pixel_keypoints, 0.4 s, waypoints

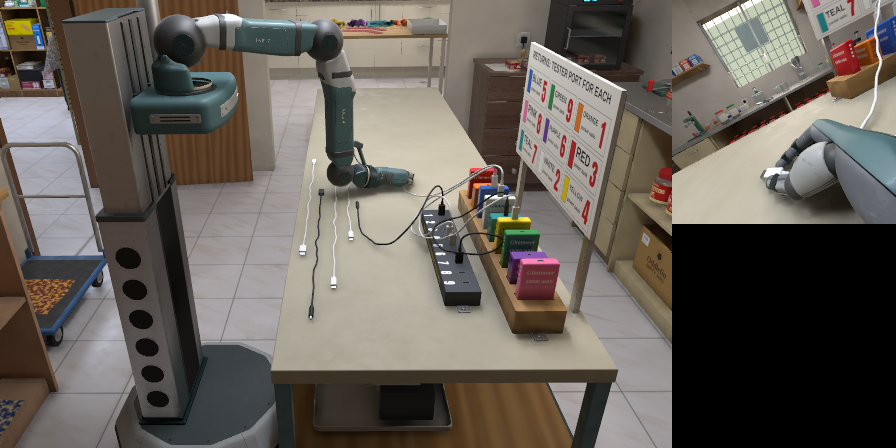R 210 -143 1668, 47 -5 88, 87 21 -45, 4, tips 17 32 125, 16 58 125, 7 44 66. Base. Camera 639, -1 -89 -45

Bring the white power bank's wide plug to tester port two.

R555414494567419495571421497t500518494i503484494m500502497 B500500501
